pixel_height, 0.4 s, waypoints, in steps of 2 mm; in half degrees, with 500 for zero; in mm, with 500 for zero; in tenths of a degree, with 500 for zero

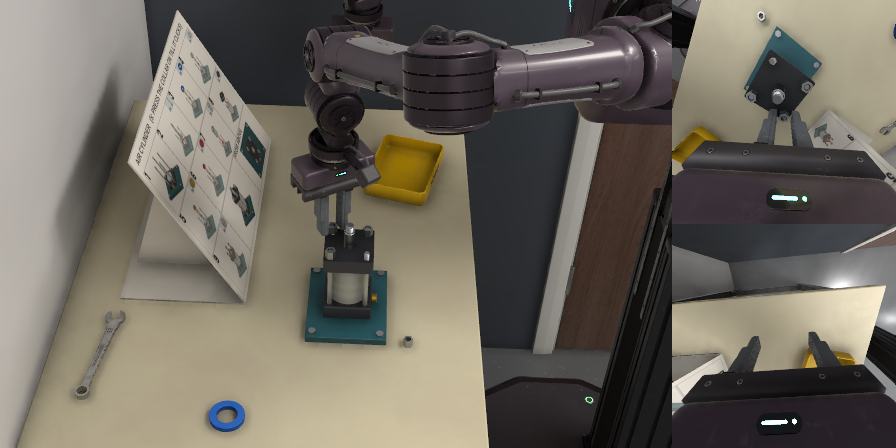R 61 1048 1631, 0 100 0, 100 0 -4, 69. L 11 998 1173, 0 100 0, -89 0 -45, 20. Base. Camera 1995, 1 65 76, 100 -2 0

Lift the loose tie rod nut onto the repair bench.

R359080473 L332222498500607500500 B500500500
